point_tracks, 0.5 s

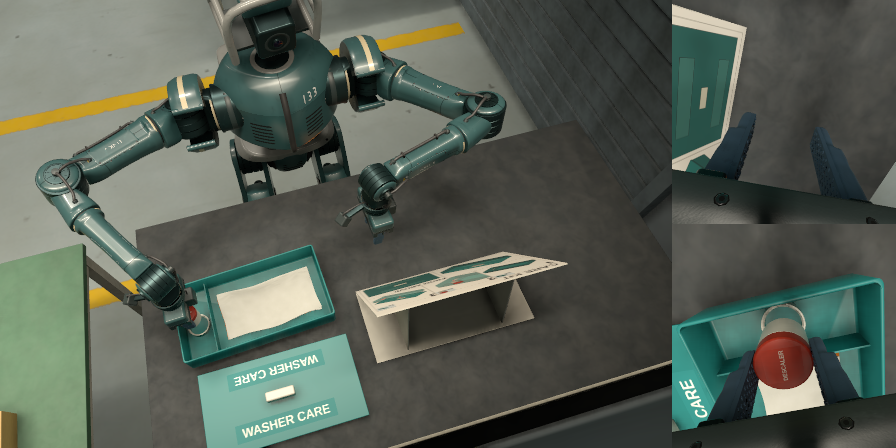R -356 217 1137, 3 47 88, -31 -83 46, 45. L 91 13 1142, 3 47 88, -31 -84 45, 50. Base. Camera 1201, -3 -47 -88
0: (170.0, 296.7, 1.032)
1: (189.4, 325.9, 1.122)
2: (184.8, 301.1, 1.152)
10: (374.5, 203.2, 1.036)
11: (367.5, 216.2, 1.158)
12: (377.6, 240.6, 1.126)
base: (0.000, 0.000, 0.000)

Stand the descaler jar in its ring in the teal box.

0: (178.3, 303.7, 1.078)
1: (195.8, 328.5, 1.172)
2: (192.3, 310.0, 1.195)
